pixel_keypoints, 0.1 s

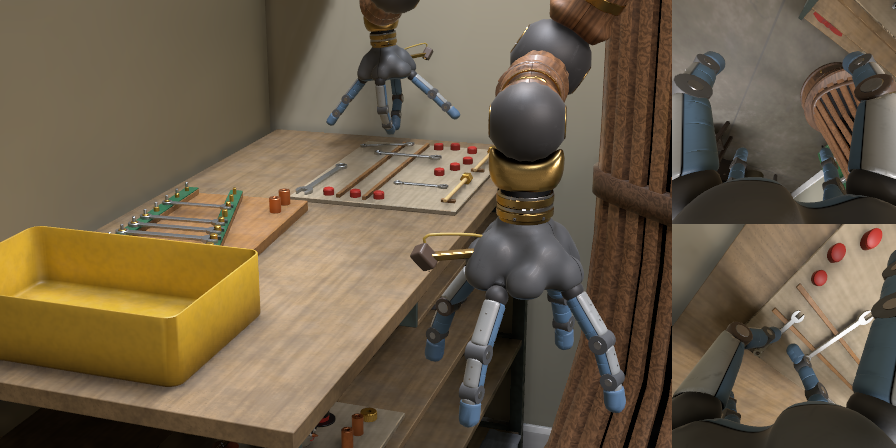R 128 -224 2523, 12 95 28, -32 31 -90, 19, tips 0 -20 179, 145 0 158, 0 19 179, -146 0 158. L 203 163 1233, 3 95 32, -80 -17 57, 195, tips 0 110 179, 110 0 179, 0 -110 179, -110 0 179. Base. Camera 653, -2 -95 -32

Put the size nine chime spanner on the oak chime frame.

R549282503558358504552365501t500500500i500500500m500500500r500500500 L685567500 B500500500
